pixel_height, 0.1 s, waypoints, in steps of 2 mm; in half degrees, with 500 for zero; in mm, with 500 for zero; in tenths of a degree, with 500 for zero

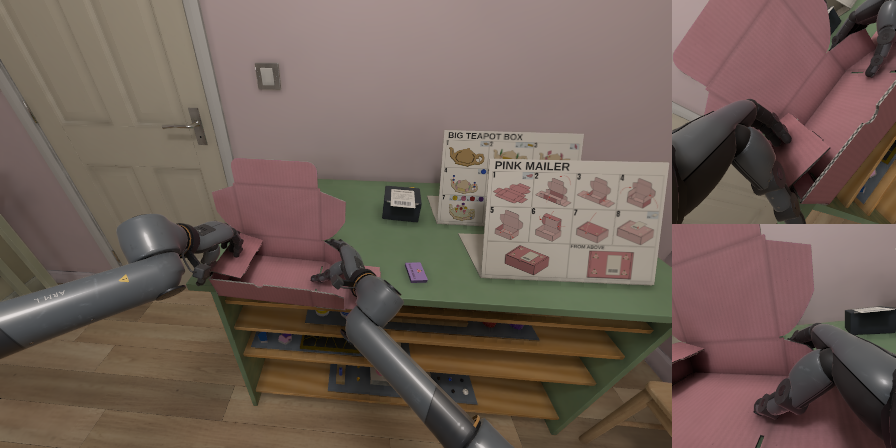R -33 494 537, -70 58 42, 24 -37 90, 78, tips 27 0 124, 28 95 124, 6 93 125, -16 88 121. L -257 438 495, -6 96 28, -41 24 -88, 83, tips 7 29 112, 25 -67 124, 6 -74 124, -15 -72 120. Base. Camera 1321, 0 57 82, 100 0 0

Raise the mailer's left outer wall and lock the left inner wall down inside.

R323264409502500498501t489498500i500498500m500500500r500501500 L228255440495489485499t500500501i500500500m500500500r500500500 B500500501
